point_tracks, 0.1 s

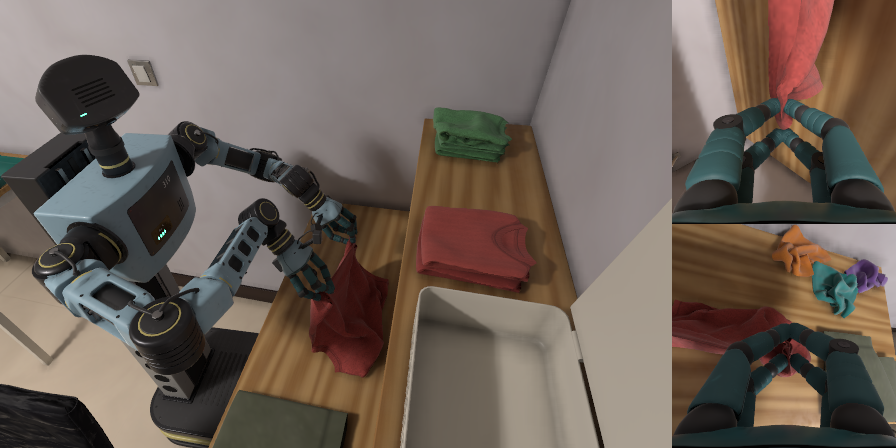R -28 150 865, 63 74 25, -19 45 -87, 0, tips 18 1 130, 19 10 131, -19 13 130, -19 -2 130. L 41 33 1070, 65 66 38, -72 37 59, 0, tips 18 6 132, 19 -9 132, -19 -6 132, -19 3 132. Base. Camera 921, -5 -74 -67
0: (288.5, 250.5, 0.836)
1: (323.9, 285.5, 0.874)
2: (321.9, 290.7, 0.857)
3: (0.018, 0.001, 0.130)
4: (0.019, 0.010, 0.131)
5: (-0.019, 0.013, 0.130)
6: (-0.019, -0.002, 0.130)
10: (321.2, 206.2, 1.024)
11: (346.7, 235.8, 1.076)
12: (351.9, 233.4, 1.064)
13: (0.018, 0.006, 0.132)
14: (0.019, -0.009, 0.132)
15: (-0.019, -0.006, 0.132)
16: (-0.019, 0.003, 0.132)
base: (0.000, 0.000, 0.000)

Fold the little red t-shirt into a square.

0: (277.6, 253.8, 0.866)
1: (308.9, 288.6, 0.911)
2: (307.0, 293.9, 0.893)
3: (0.018, 0.025, 0.113)
4: (0.019, -0.027, 0.104)
5: (-0.019, -0.022, 0.106)
6: (-0.019, 0.031, 0.102)
10: (312.1, 209.3, 1.049)
11: (334.4, 239.0, 1.108)
12: (339.7, 237.0, 1.097)
13: (0.019, -0.022, 0.113)
14: (0.019, 0.031, 0.101)
15: (-0.019, 0.033, 0.100)
16: (-0.019, -0.037, 0.099)
